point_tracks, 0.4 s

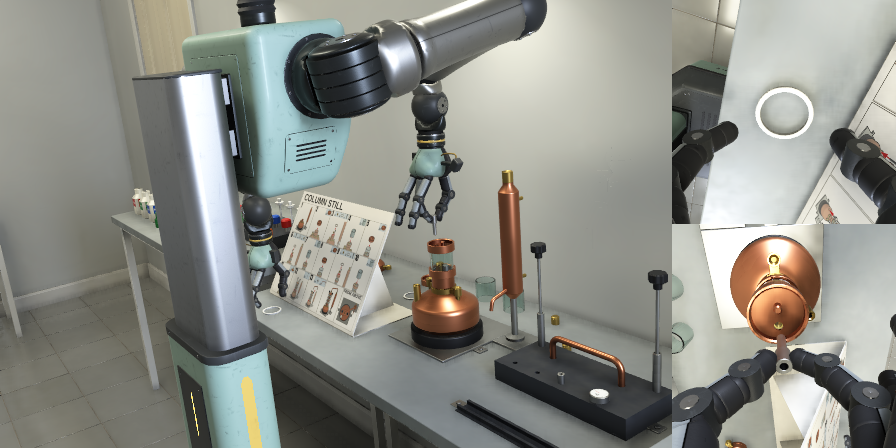R 211 -20 1515, 7 97 22, -83 17 -52, 6, tips 0 -13 145, 23 79 145, 0 11 146, -23 78 145. L -172 189 1826, 12 96 25, 70 -27 67, 65, tips 0 42 145, 23 -103 129, 0 -40 147, -23 -97 134. Base. Camera 674, -11 -96 -26
0: (430.7, 158.4, 1.488)
1: (437.2, 212.5, 1.522)
2: (428.0, 214.6, 1.508)
3: (0.000, -0.013, 0.145)
4: (0.023, 0.079, 0.145)
5: (0.000, 0.011, 0.146)
6: (-0.023, 0.078, 0.145)
10: (262.2, 251.7, 1.796)
11: (281.3, 290.1, 1.854)
12: (256.5, 301.1, 1.798)
13: (0.000, 0.042, 0.145)
14: (0.023, -0.103, 0.129)
15: (0.000, -0.040, 0.147)
16: (-0.023, -0.097, 0.134)
base: (0.000, 0.000, 0.000)

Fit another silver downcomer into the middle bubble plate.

0: (430.7, 158.3, 1.488)
1: (436.2, 212.8, 1.520)
2: (429.1, 214.3, 1.509)
3: (0.000, -0.003, 0.141)
4: (0.023, 0.078, 0.145)
5: (0.000, -0.005, 0.139)
10: (262.3, 251.6, 1.798)
11: (281.4, 289.9, 1.857)
12: (256.5, 300.9, 1.800)
13: (0.000, 0.043, 0.145)
15: (0.000, -0.041, 0.147)
16: (-0.023, -0.101, 0.131)
